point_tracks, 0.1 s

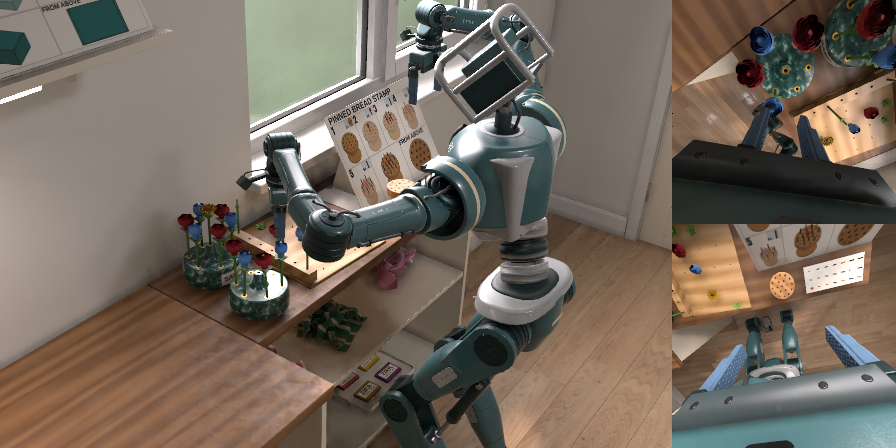R 233 -341 2212, -1 86 51, 61 -40 69, 110. L -130 8 1962, -5 84 54, -14 -54 83, 39. Base. Camera 1229, 1 -86 -51
0: (427.6, 47.1, 2.150)
1: (410.8, 99.2, 2.167)
2: (437.6, 84.4, 2.256)
10: (279.1, 181.1, 1.897)
11: (277.4, 219.4, 1.986)
12: (279.6, 233.3, 1.937)
base: (0.000, 0.000, 0.000)

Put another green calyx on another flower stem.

0: (427.5, 47.0, 2.151)
1: (410.7, 99.1, 2.167)
2: (437.5, 84.3, 2.257)
10: (281.4, 175.5, 1.938)
11: (277.9, 212.8, 2.028)
12: (277.7, 226.0, 1.981)
